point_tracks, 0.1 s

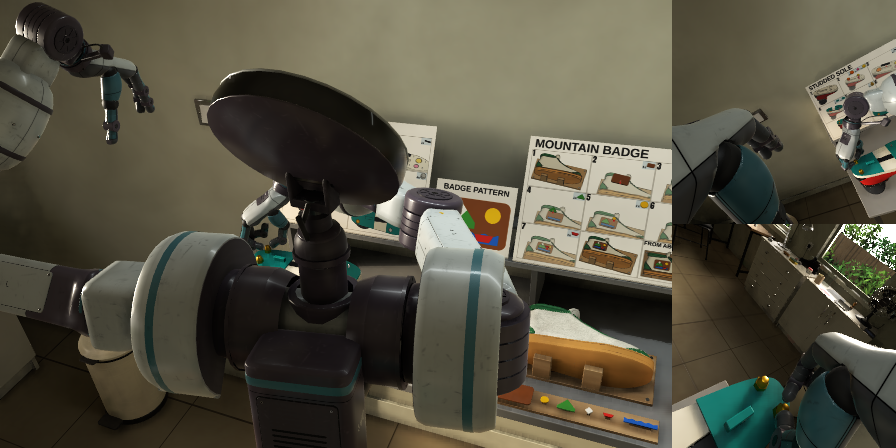R -181 61 1740, 10 83 55, -99 13 0, 4, tips 25 39 133, 27 74 136, 9 54 88. L -421 -212 1353, 10 83 56, -24 56 -79, 119, tips 21 14 152, 30 -130 154, 6 -130 154. Base. Camera 1216, -10 -82 -56
0: (258.2, 207.9, 1.673)
1: (270.5, 245.8, 1.740)
2: (261.2, 247.0, 1.740)
3: (0.025, 0.039, 0.133)
4: (0.027, 0.074, 0.136)
5: (0.009, 0.054, 0.088)
10: (111.3, 62.2, 1.287)
11: (111.0, 134.3, 1.298)
12: (144.4, 104.4, 1.408)
13: (0.021, 0.014, 0.152)
14: (0.030, -0.130, 0.154)
15: (0.006, -0.130, 0.154)
base: (0.000, 0.000, 0.000)

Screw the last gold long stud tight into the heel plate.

0: (258.2, 207.9, 1.673)
1: (270.4, 245.7, 1.740)
2: (261.4, 246.9, 1.740)
3: (0.016, 0.040, 0.133)
4: (0.036, 0.072, 0.136)
10: (111.2, 62.1, 1.287)
11: (111.0, 134.2, 1.298)
12: (144.3, 104.3, 1.408)
